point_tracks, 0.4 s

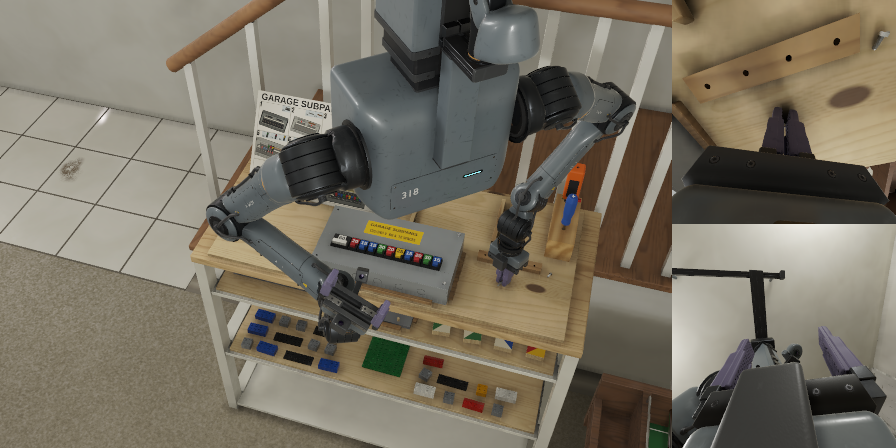R 38 122 1331, 12 -39 -91, 85 51 -10, 94. L 454 148 2061, 3 70 72, 69 51 -52, 9. Base. Camera 1625, -3 -69 -72
0: (347.2, 311.8, 1.441)
1: (328.9, 275.6, 1.337)
2: (384.7, 309.6, 1.325)
10: (508.8, 247.9, 1.975)
11: (507.1, 280.6, 2.054)
12: (498.6, 274.9, 2.069)
base: (0.000, 0.000, 0.000)

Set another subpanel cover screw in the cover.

10: (509.6, 244.3, 1.965)
11: (507.3, 277.0, 2.044)
12: (499.7, 271.8, 2.058)
